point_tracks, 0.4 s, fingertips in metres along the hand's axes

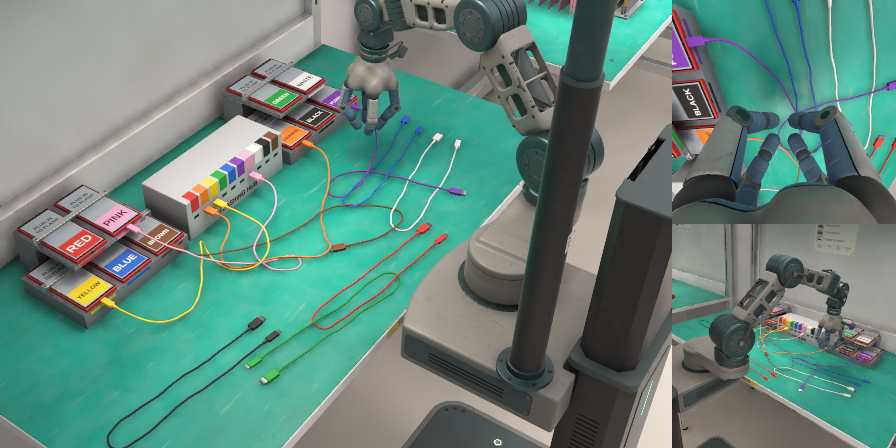R 68 -216 1953, -5 77 64, 7 64 -77, 23, tips 0 -21 157, 21 0 157, 0 21 157, -21 0 157. Base. Camera 1201, 0 -77 -64
0: (371.2, 72.0, 1.876)
1: (365.9, 115.7, 1.969)
2: (367.9, 127.1, 1.936)
3 thumb: (0.000, -0.021, 0.157)
4 index: (0.021, 0.000, 0.157)
5 middle: (0.000, 0.021, 0.157)
6 ring: (-0.021, 0.000, 0.157)
base: (0.000, 0.000, 0.000)

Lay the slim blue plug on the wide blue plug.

0: (388.7, 63.7, 1.903)
1: (382.9, 107.1, 1.996)
2: (387.2, 118.2, 1.963)
4 index: (0.022, 0.000, 0.157)
5 middle: (0.000, 0.022, 0.158)
6 ring: (-0.022, 0.000, 0.157)
